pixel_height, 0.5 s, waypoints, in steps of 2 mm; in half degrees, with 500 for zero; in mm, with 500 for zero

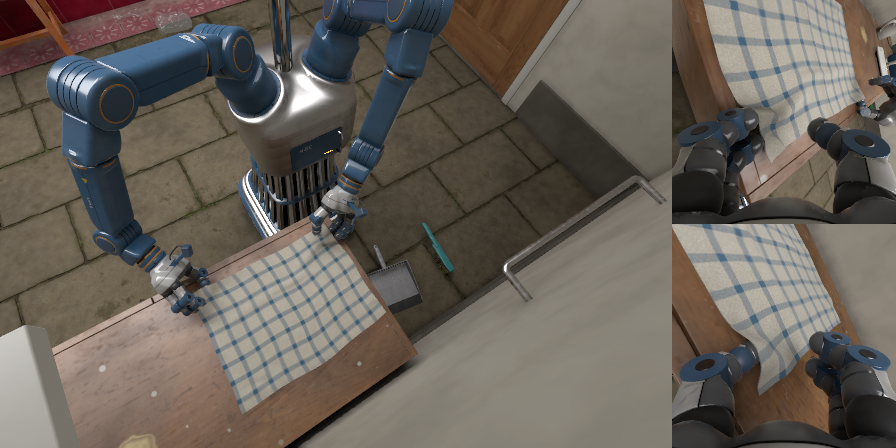R -269 838 180, 72 50 -48, -10 -61 -79, 43, tips 0 -33 116, 15 32 117, -15 33 118. L 34 827 352, -39 64 -66, -73 -65 -20, 44, tips 0 34 116, 15 -33 117, -15 -33 117. Camera 1675, 6 91 40, 100 -7 0

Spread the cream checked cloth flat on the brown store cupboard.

R197292419500500500503t500497500i500501500m500501500 L326227424500500500501t500500500i500499500m500500500
